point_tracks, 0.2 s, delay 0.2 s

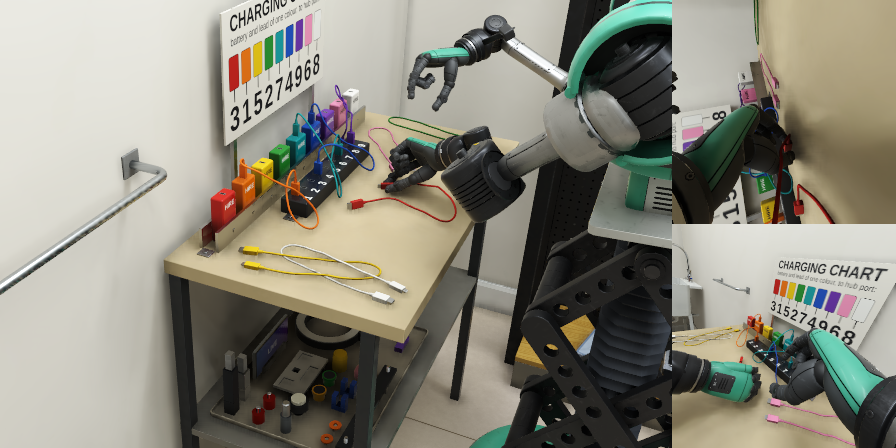R 181 -256 1630, -34 94 -8, -89 -35 -31, 27, tips 15 18 125, 15 76 126, 7 44 74, -10 40 66, -22 39 59. L 111 -81 1622, -81 53 24, 8 51 -86, 6, tips 14 -32 124, 15 -62 126, 7 -43 75, -10 -40 66, -21 -39 60. Base. Camera 744, 4 -87 -50
0: (442.8, 43.6, 1.640)
1: (433.1, 102.1, 1.637)
2: (413.6, 93.0, 1.623)
3: (0.015, 0.018, 0.125)
4: (0.015, 0.076, 0.126)
5: (0.007, 0.044, 0.074)
6: (-0.010, 0.040, 0.066)
7: (-0.022, 0.039, 0.059)
10: (439.4, 150.4, 1.593)
11: (390.6, 186.2, 1.611)
12: (388.8, 180.3, 1.633)
13: (0.014, -0.032, 0.124)
14: (0.015, -0.062, 0.126)
15: (0.007, -0.043, 0.075)
16: (-0.010, -0.040, 0.066)
17: (-0.021, -0.039, 0.060)
base: (0.000, 0.000, 0.000)

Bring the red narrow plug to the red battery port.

0: (442.5, 43.6, 1.640)
1: (432.9, 102.1, 1.638)
2: (413.3, 93.0, 1.623)
3: (0.015, 0.017, 0.124)
4: (0.015, 0.076, 0.125)
5: (0.006, 0.043, 0.073)
7: (-0.021, 0.039, 0.059)
10: (439.1, 151.1, 1.594)
11: (390.2, 186.4, 1.614)
12: (388.8, 181.9, 1.631)
13: (0.015, -0.039, 0.124)
14: (0.016, -0.053, 0.125)
15: (0.006, -0.043, 0.075)
